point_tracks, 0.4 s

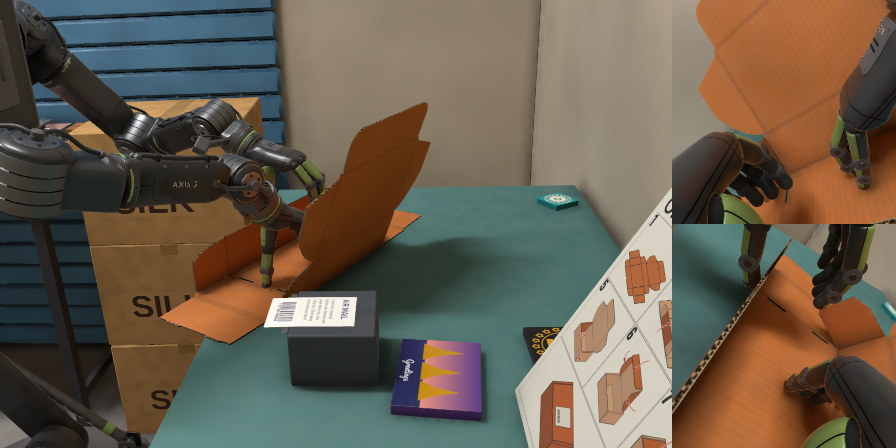R -75 73 1165, 8 92 39, 63 -35 69, 96, tips 16 -12 123, 21 104 125, 2 110 125, -12 107 122, -28 105 102. L -68 -31 1254, 35 90 24, -88 22 43, 53, tips 12 -10 124, 21 -78 125, 4 -78 125, -12 -79 122, -28 -81 109. Base. Camera 1297, -5 -93 -38
0: (282.8, 200.2, 1.118)
1: (266.5, 280.1, 1.125)
2: (312.9, 253.1, 1.205)
3: (0.016, -0.012, 0.123)
4: (0.021, 0.104, 0.125)
5: (0.002, 0.110, 0.125)
6: (-0.012, 0.107, 0.122)
7: (-0.028, 0.105, 0.102)
10: (273.2, 144.8, 1.225)
11: (280.8, 210.9, 1.270)
12: (315.1, 201.4, 1.238)
13: (0.012, -0.010, 0.124)
14: (0.021, -0.078, 0.125)
15: (0.004, -0.078, 0.125)
16: (-0.012, -0.079, 0.122)
17: (-0.028, -0.081, 0.109)
base: (0.000, 0.000, 0.000)

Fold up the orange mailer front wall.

0: (282.8, 207.1, 1.123)
1: (266.8, 285.7, 1.130)
2: (310.2, 261.0, 1.207)
3: (0.015, -0.008, 0.124)
4: (0.021, 0.106, 0.124)
5: (0.004, 0.106, 0.126)
6: (-0.013, 0.107, 0.121)
10: (298.1, 156.8, 1.206)
11: (302.6, 222.1, 1.251)
12: (329.2, 218.4, 1.230)
13: (0.017, -0.021, 0.123)
17: (-0.028, -0.080, 0.109)
